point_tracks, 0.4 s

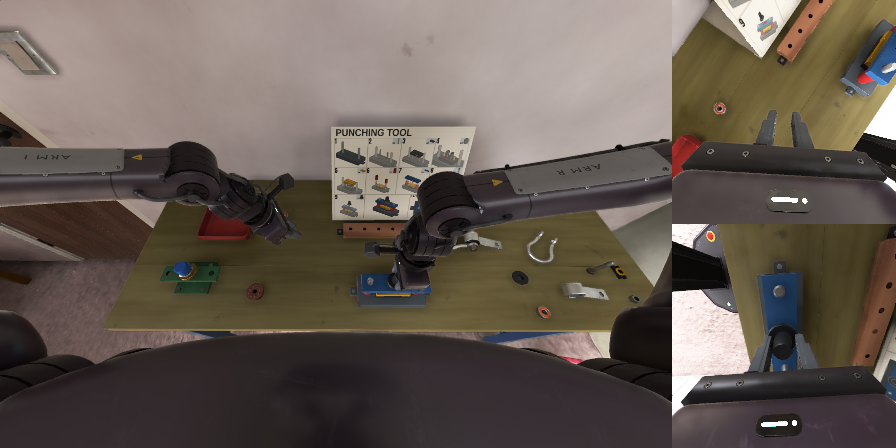R 154 133 552, -1 54 84, -2 -84 54, 33. L -110 16 584, 37 31 88, 49 73 -47, 22. Base. Head 0 57. Camera 652, 0 -54 -84
0: (412.1, 256.5, 0.452)
1: (399.5, 287.4, 0.538)
2: (395.8, 266.7, 0.567)
10: (262.7, 213.2, 0.479)
11: (296.0, 235.3, 0.574)
12: (289.6, 223.4, 0.594)
base: (0.000, 0.000, 0.000)
head: (0.000, 0.995)

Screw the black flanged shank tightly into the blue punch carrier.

0: (412.7, 256.9, 0.451)
1: (400.0, 287.8, 0.537)
2: (396.3, 267.0, 0.566)
10: (262.7, 213.3, 0.479)
11: (296.0, 235.3, 0.574)
12: (289.5, 223.4, 0.593)
head: (0.002, 0.992)
